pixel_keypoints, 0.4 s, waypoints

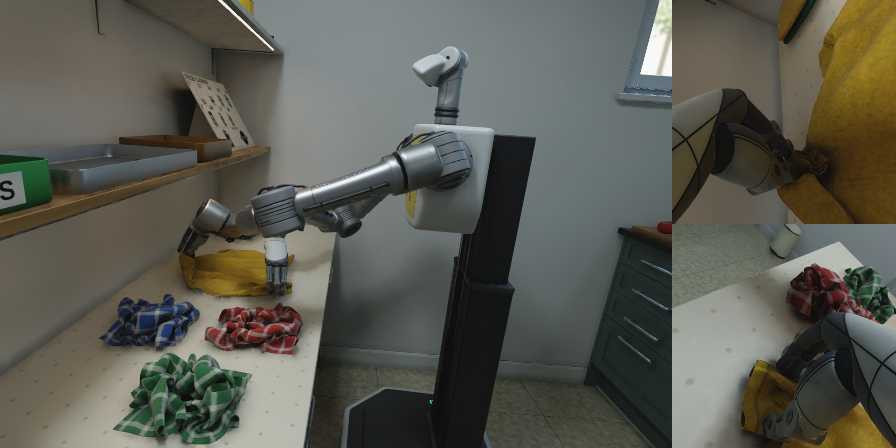R -175 191 1152, -7 96 29, 16 29 -94, 51, tips 13 17 134, 25 85 135, 7 84 134, -11 85 131. L -490 97 1231, -59 78 22, 21 40 -89, 0, tips 17 -43 135, 24 -58 136, 8 -59 137, -11 -52 132. Base. Camera 1313, 7 -96 -26

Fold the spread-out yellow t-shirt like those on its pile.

R444537501443585497443598505t500503500i500497500m500498501r500497500 L370500500t506458477i496523488m498515492r500500500
